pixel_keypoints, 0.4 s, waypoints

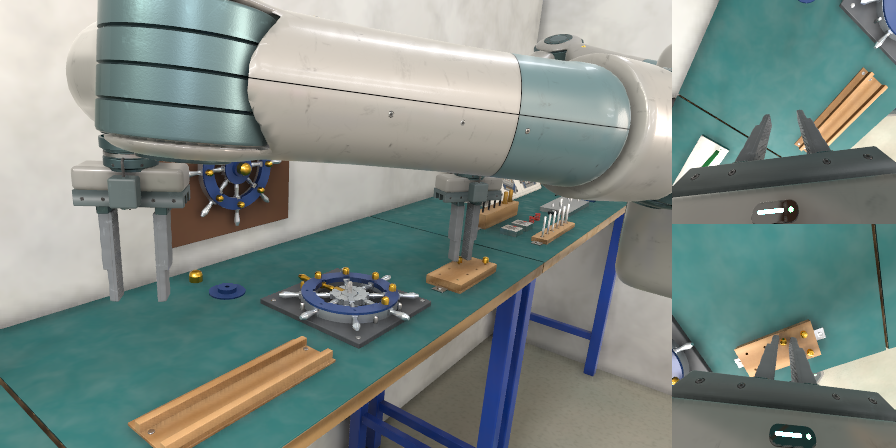R 258 62 1093, -4 96 29, 94 -6 33, 20. L -256 86 689, -5 95 29, 100 2 9, 48. Base. Camera 1186, 4 -96 -29

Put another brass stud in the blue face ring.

R629463501618547504626546498 L299464500 B500500500
